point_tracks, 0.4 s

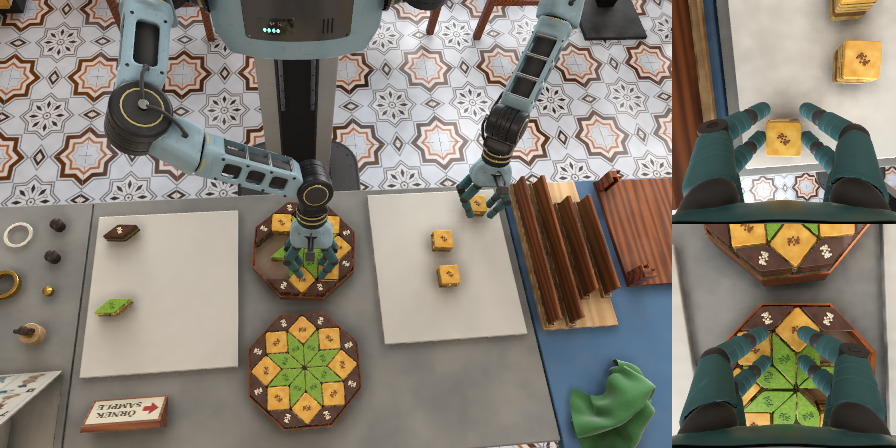R -53 89 1043, -5 73 68, -100 -3 -4, 29, tips 19 -24 131, 19 22 131, -19 23 131, -19 -23 131. L 327 -37 1134, -5 73 68, -100 -3 -5, 29, tips 19 23 130, 19 -22 130, -19 -28 131, -19 27 131. Base. Camera 1808, 6 -41 -91
0: (310.7, 223.7, 0.961)
1: (321.3, 265.8, 1.044)
2: (297.9, 265.1, 1.042)
3: (0.019, -0.024, 0.131)
4: (0.019, 0.022, 0.131)
5: (-0.019, 0.023, 0.131)
6: (-0.019, -0.023, 0.131)
10: (492.4, 164.0, 1.053)
11: (467.8, 206.4, 1.133)
12: (489.0, 207.0, 1.136)
13: (0.019, 0.023, 0.130)
14: (0.019, -0.022, 0.130)
15: (-0.019, -0.028, 0.131)
16: (-0.019, 0.027, 0.131)
base: (0.000, 0.000, 0.000)

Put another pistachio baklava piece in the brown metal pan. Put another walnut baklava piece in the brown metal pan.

0: (310.2, 219.7, 0.942)
1: (322.2, 262.9, 1.025)
2: (295.3, 262.0, 1.022)
3: (0.019, -0.025, 0.131)
4: (0.019, 0.025, 0.131)
5: (-0.019, 0.027, 0.131)
6: (-0.019, -0.026, 0.130)
10: (496.3, 157.5, 1.027)
11: (473.4, 201.4, 1.108)
12: (489.9, 201.9, 1.110)
13: (0.019, 0.020, 0.129)
14: (0.019, -0.014, 0.128)
15: (-0.019, -0.015, 0.127)
16: (-0.019, 0.014, 0.127)
